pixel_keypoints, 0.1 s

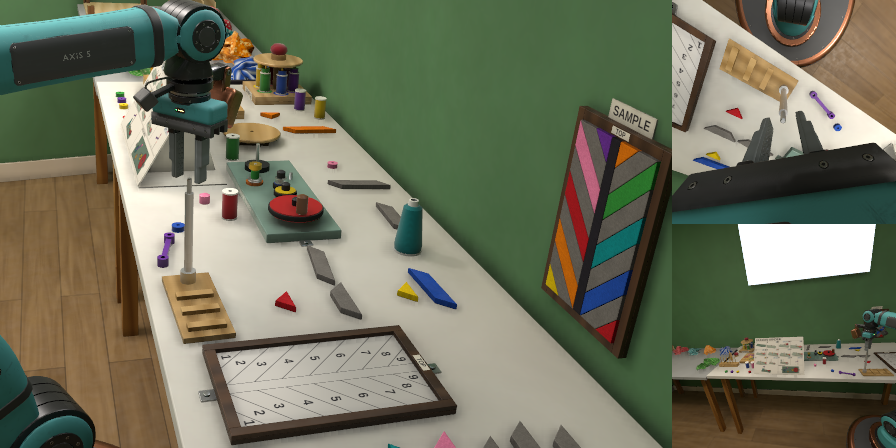R -233 -83 1319, -8 91 41, -89 -25 38, 33. Base. Camera 690, 8 -91 -41

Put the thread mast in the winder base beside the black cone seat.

R354339509367453509340440509 B500500500
